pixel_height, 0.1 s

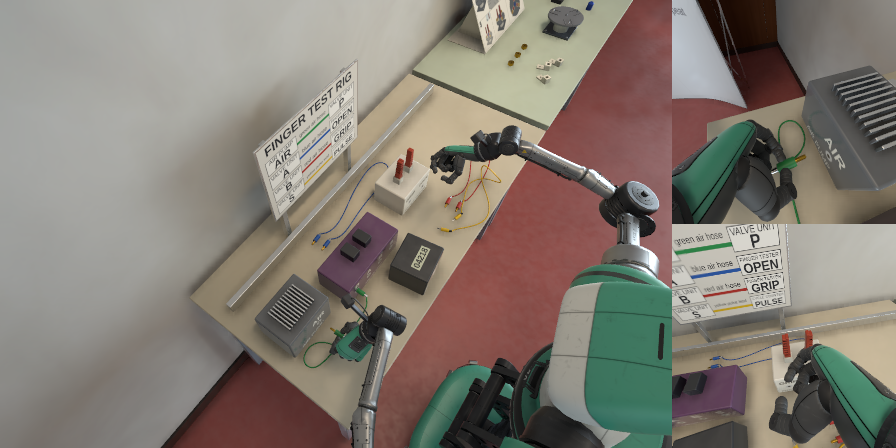R 254 949 748, -50 77 -40, -47 15 87, 11, tips 17 29 106, 17 66 108, 6 43 74, -10 40 66, -22 39 59. L -39 1108 338, -24 83 50, 58 -28 76, 2, tips 18 -34 106, 19 -57 108, 6 -45 63, -10 -43 56, -22 -42 51. Base. Camera 1185, -4 85 53, 100 5 0

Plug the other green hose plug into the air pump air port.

R437177236500500500501t500499500i500500500m500500500r500500500l500500499 L336333059505506488498t501495497i501506497m500500500r500500500l501501500
